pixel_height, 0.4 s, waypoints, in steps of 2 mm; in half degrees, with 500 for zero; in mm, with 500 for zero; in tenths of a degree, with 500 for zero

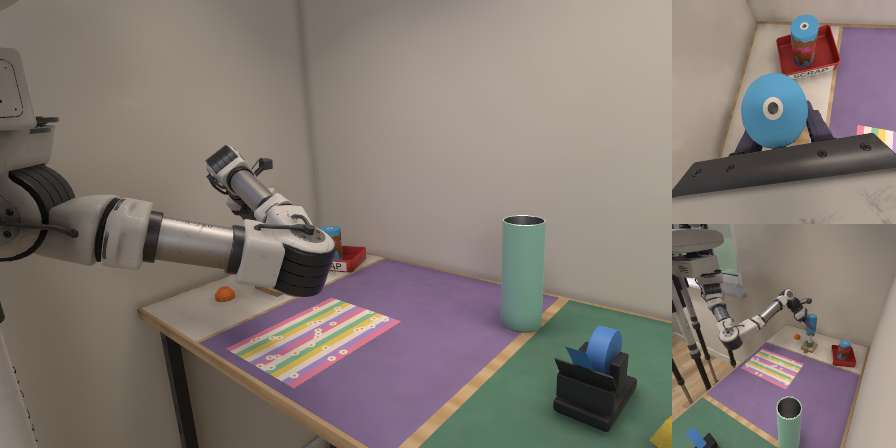R -176 271 1067, 26 75 61, 92 0 -39, 49. Base. Camera 1232, -2 25 97, 100 7 0

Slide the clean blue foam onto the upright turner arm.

R272234468500500500499
